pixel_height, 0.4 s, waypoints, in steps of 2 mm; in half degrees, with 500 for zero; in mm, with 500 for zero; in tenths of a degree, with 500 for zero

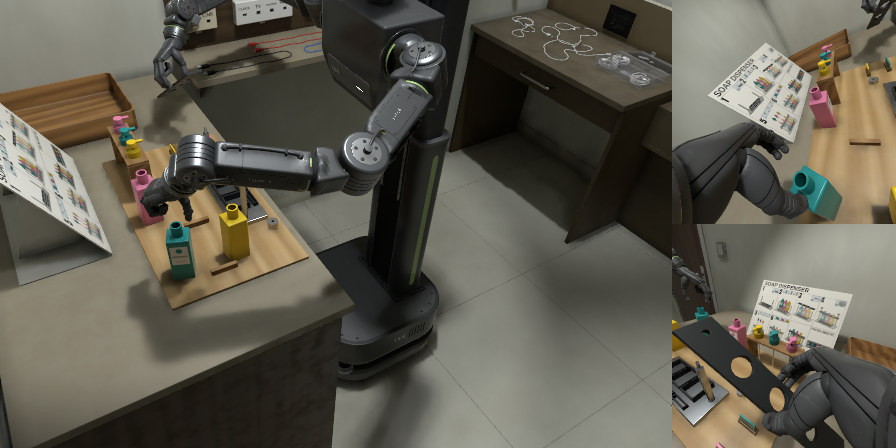R -393 710 1348, 36 83 -43, -76 0 -65, 37, tips 13 12 105, 20 62 105, 6 62 105, -8 35 47, -18 35 43. L -291 718 829, 5 99 14, 96 -1 -29, 53, tips 13 -6 105, 20 -72 106, 5 -72 105, -9 -33 56, -18 -32 50. Base. Camera 1698, 3 66 75, 100 -4 0

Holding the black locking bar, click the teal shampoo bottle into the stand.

R176079495498499498485t503524494i499488497m499489497r499501500l500500500 L171212490500500500501t500500500i501500500m500500500r500500500l500500500
